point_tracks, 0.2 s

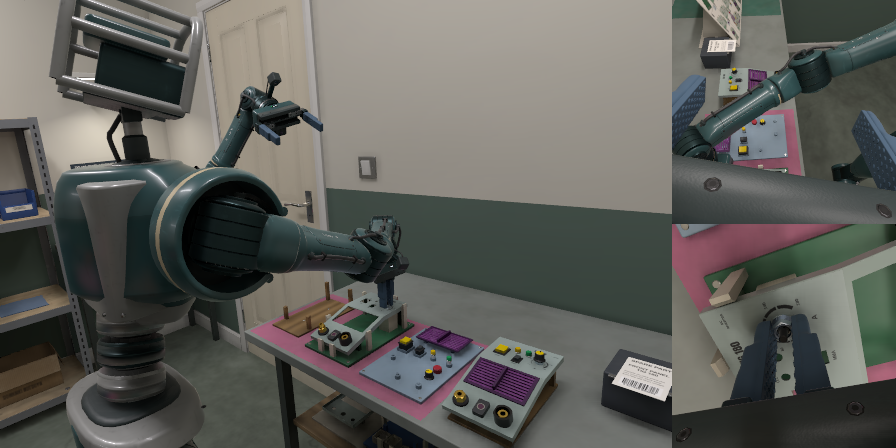R 136 211 1134, 7 97 22, -77 19 -61, 13. L -90 -216 993, 60 53 -59, -80 37 -48, 110. Base. Camera 547, -7 -97 -22
0: (383.6, 258.6, 1.108)
1: (389.6, 299.1, 1.145)
2: (381.0, 302.8, 1.124)
10: (271.0, 112.4, 1.064)
11: (273.3, 138.9, 0.961)
12: (319.5, 124.6, 1.024)
base: (0.000, 0.000, 0.000)

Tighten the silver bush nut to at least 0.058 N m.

0: (383.3, 258.2, 1.108)
1: (390.3, 299.8, 1.137)
2: (380.1, 301.4, 1.132)
10: (270.9, 112.4, 1.064)
11: (273.2, 138.9, 0.961)
12: (319.4, 124.6, 1.024)
